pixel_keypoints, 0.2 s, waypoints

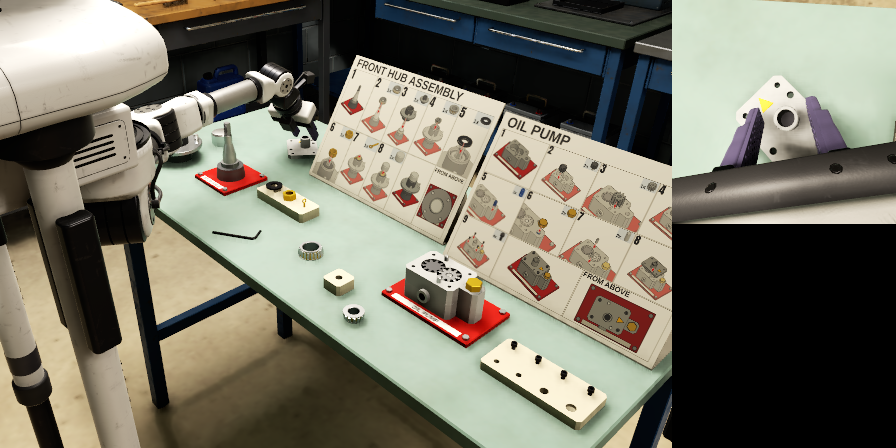R -79 -233 1704, 26 42 87, 89 24 -38, 44. Base. Camera 717, 1 -86 -51

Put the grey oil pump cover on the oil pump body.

R455330504458366504479373504 B500500500
